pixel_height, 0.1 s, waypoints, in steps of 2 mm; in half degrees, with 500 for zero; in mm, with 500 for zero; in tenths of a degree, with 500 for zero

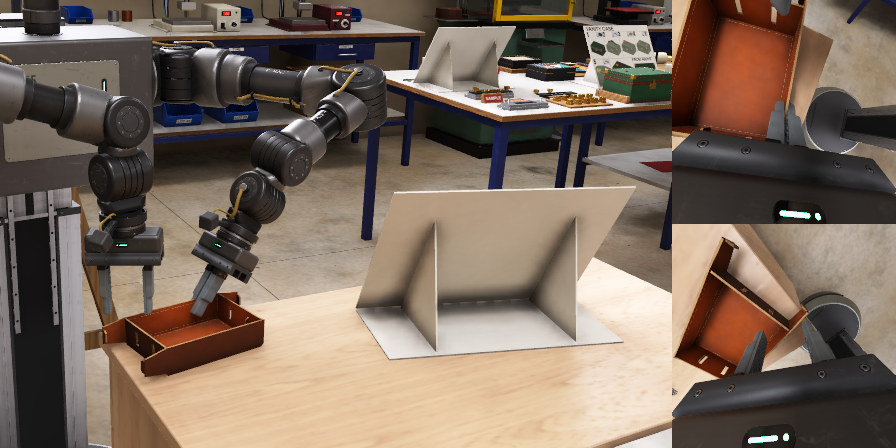R -287 591 1284, 4 100 -2, -100 4 -6, 50. L -194 632 1377, -43 82 -38, -65 0 76, 2. Base. Camera 1514, 2 32 95, 100 -6 0

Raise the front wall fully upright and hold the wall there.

R124303461502513504500 L195307441501499500498 B500500500
